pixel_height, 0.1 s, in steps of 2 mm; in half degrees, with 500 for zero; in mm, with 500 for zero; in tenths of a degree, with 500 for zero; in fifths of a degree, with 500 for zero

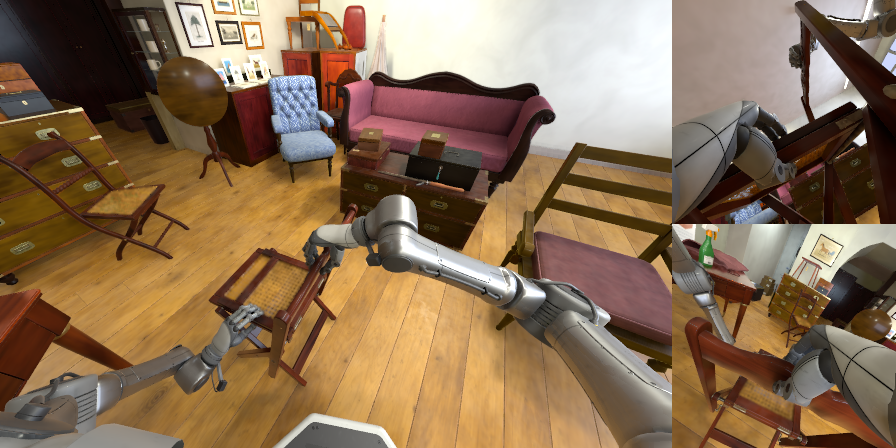R -43 445 349, -28 96 -6, -89 -23 40, 12, tips 16 38 134, 21 66 136, 7 66 136, -12 67 132. L -269 748 370, 64 27 72, -19 96 -20, 35, tips 15 -29 133, 26 -81 135, 7 -79 135, -12 -75 132. Base. Head 9 41. Camera 1152, 0 66 76, 100 0 0

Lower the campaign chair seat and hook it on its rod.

R318266353499501499499t500500500i498500500m500500500r500500500 L256317201499499501501t500500500i499500500m500501500r500499499 B500500500
